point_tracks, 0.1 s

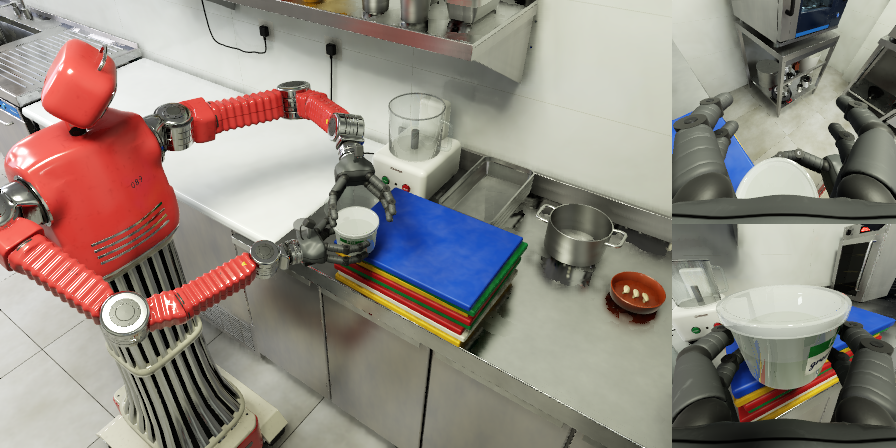R 44 31 1378, 91 -23 35, 41 57 -71, 97, tips 18 -56 147, 18 57 147, -18 54 147, -18 -52 147. L 60 -19 1233, 15 90 -40, -98 9 -15, 115, tips 19 66 146, 18 -65 147, -18 -65 147, -18 65 147. Camera 1117, -4 -77 -64
0: (308.4, 246.8, 1.336)
1: (342.7, 222.1, 1.420)
2: (363.0, 249.3, 1.337)
3: (0.018, -0.056, 0.147)
4: (0.018, 0.057, 0.147)
5: (-0.018, 0.054, 0.147)
6: (-0.018, -0.052, 0.147)
10: (352.8, 168.7, 1.281)
11: (332.0, 217.4, 1.222)
12: (390.5, 211.9, 1.243)
13: (0.019, 0.066, 0.146)
14: (0.018, -0.065, 0.147)
15: (-0.018, -0.065, 0.147)
16: (-0.018, 0.065, 0.147)

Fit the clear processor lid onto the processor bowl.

0: (315.0, 238.8, 1.358)
1: (349.8, 216.5, 1.435)
2: (367.4, 239.5, 1.363)
3: (0.018, -0.031, 0.147)
4: (0.020, 0.015, 0.143)
5: (-0.016, 0.013, 0.142)
6: (-0.016, -0.013, 0.142)
10: (357.7, 171.7, 1.296)
11: (336.4, 215.3, 1.222)
12: (395.4, 210.5, 1.238)
16: (-0.018, 0.066, 0.147)
